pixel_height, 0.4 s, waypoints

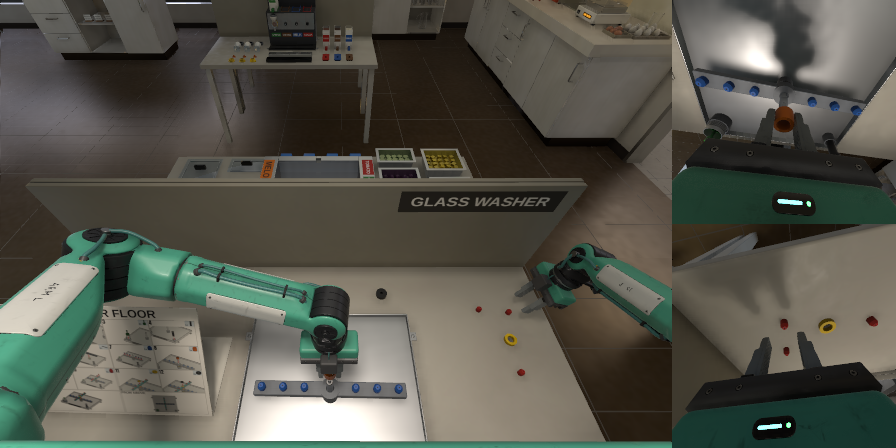R 531 797 417, -34 94 0, 0 0 -100, 39. L -14 706 206, 0 98 -18, 100 0 0, 26. Base. Head 0 48. Camera 867, 0 75 67, 100 0 0

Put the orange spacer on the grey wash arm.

R523301070 L329378144500500500474 B500500500
